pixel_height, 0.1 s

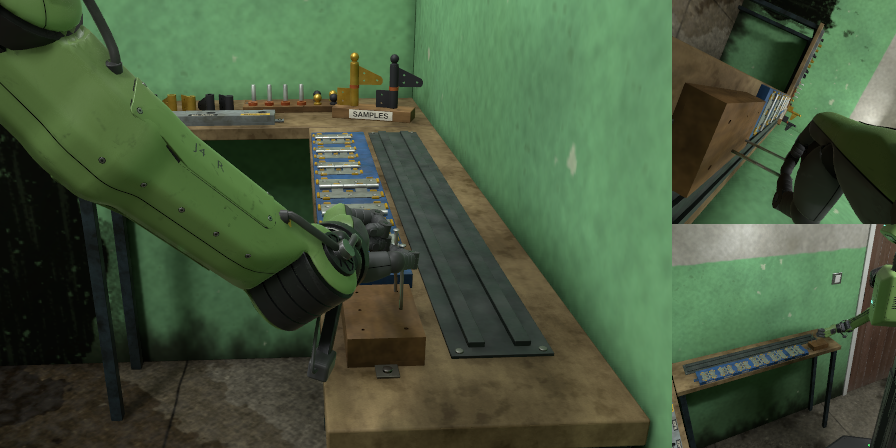R 74 304 683, 83 22 52, -54 3 84, 0, tips 18 39 106, 19 52 108, 7 44 69, -10 40 61. Base. Camera 406, 0 37 93, 100 0 0

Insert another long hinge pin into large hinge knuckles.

R406248104500500500500t502512493i503489492m500500498r500501497 B500500500
